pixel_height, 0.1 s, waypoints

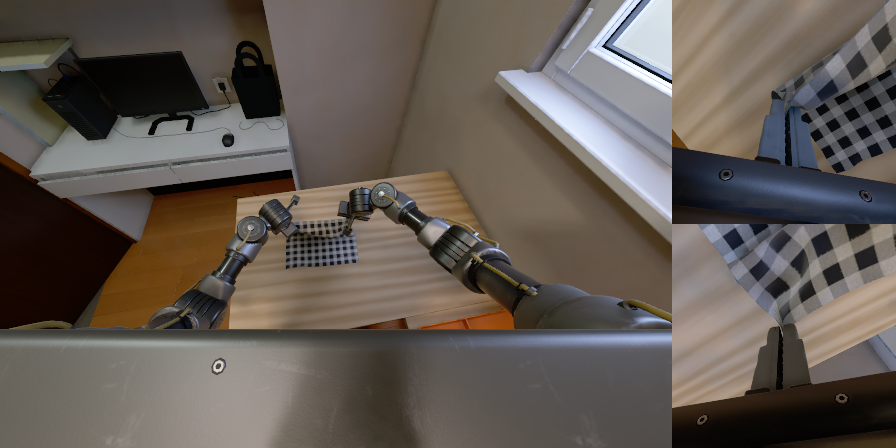R 54 732 490, -11 92 37, -98 -16 11, 2. L -188 729 441, -7 93 37, 69 31 -65, 2. Base. Head 0 58. Camera 845, 0 85 53, 100 0 0

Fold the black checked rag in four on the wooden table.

R349228082489496494502 L287239084502500500502 B500500500 E497500
